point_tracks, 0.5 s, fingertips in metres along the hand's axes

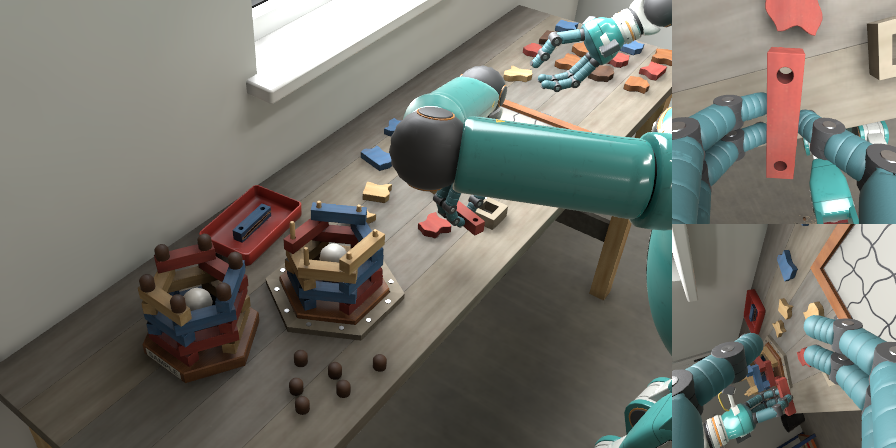R 389 -287 1458, -85 44 28, 51 62 59, 28, tips 0 -23 146, 12 22 147, -12 22 147. L 213 -20 1304, 0 76 65, 83 -36 42, 14, tips 0 15 144, 12 -16 145, -12 -16 145. Base. Camera 924, 0 -76 -65
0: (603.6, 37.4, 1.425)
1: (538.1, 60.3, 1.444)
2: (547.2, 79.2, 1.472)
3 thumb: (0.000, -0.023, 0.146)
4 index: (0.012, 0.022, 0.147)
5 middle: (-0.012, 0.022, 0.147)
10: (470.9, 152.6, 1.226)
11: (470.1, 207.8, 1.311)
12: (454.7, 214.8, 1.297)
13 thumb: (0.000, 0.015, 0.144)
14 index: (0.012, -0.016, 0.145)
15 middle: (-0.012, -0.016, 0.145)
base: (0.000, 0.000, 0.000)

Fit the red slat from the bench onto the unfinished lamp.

0: (603.4, 37.5, 1.425)
1: (538.0, 60.5, 1.444)
2: (547.1, 79.4, 1.472)
3 thumb: (0.000, -0.023, 0.145)
10: (397.4, 134.8, 1.146)
11: (398.8, 197.0, 1.227)
12: (387.9, 200.7, 1.220)
13 thumb: (0.000, -0.009, 0.130)
14 index: (0.012, 0.005, 0.136)
15 middle: (-0.012, 0.006, 0.136)
